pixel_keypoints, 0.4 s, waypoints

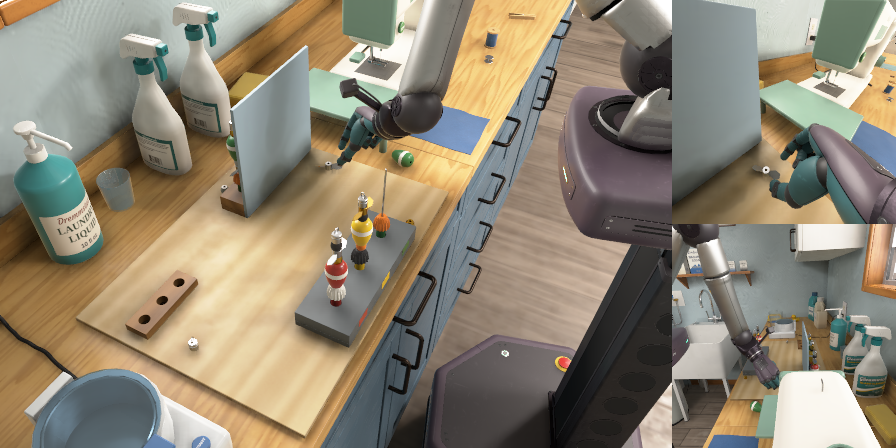R 13 -137 1107, -50 61 62, 4 -70 72, 18, tips 15 23 125, 15 70 125, 6 43 74, -10 40 66, -21 39 59. Base. Camera 1608, 0 -72 -70

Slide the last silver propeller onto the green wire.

R536326506502402508502387503t500506500i500496500m500501500r500500499l500500500 B500500500
